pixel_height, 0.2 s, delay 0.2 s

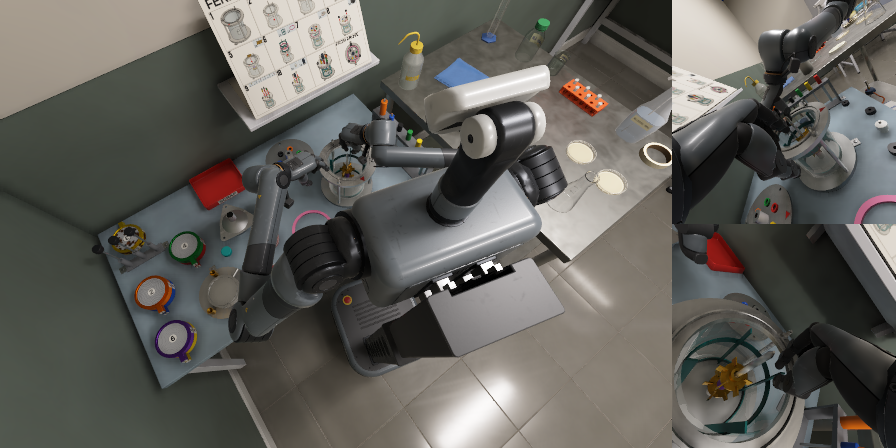R 32 894 676, 2 99 16, -77 -9 63, 1, tips 17 34 124, 25 58 125, 6 44 75, -13 40 66. L -80 834 532, 26 93 26, -68 37 -63, 36, tips 16 -14 126, 27 -83 128, 6 -51 111, -13 -40 66. Base. Camera 1043, -2 92 40, 100 2 0

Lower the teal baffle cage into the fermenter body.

R349147148500500500503t500499500i501507501m500500500r500500500 L315174208500500500534t501527496i502478495m500507465r500500500 B500500500
